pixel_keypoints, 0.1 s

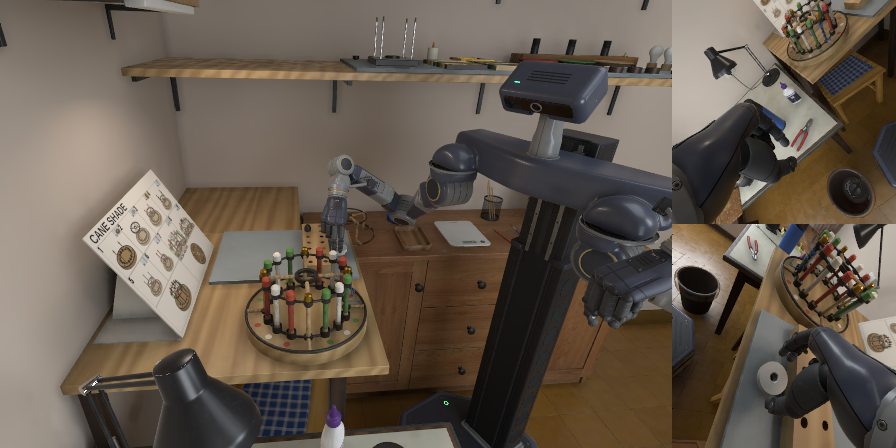R 9 56 1223, -3 90 44, -12 43 -89, 60, tips 15 9 124, 24 84 126, 6 84 125, -10 40 66, -22 39 59. L 435 155 638, -3 89 45, 100 6 -4, 7, tips 15 -31 125, 15 -62 125, 6 -44 74, -10 -41 66, -21 -39 59. Base. Camera 639, 3 -90 -44

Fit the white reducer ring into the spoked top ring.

R503479505503521508500542502t500499500i500500500m500501500r500500499l501500499 L792546500772642500759640500t500500500i499500500m500500500r500500500l500500500
